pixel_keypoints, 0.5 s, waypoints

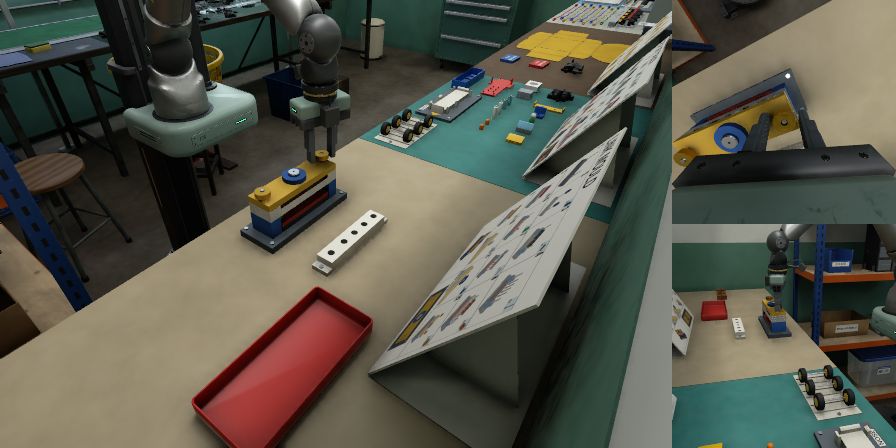R -31 -147 829, -1 78 62, 84 -33 43, 38. Camera 516, 0 -78 -63

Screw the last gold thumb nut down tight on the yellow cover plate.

R482310500480395510488391491
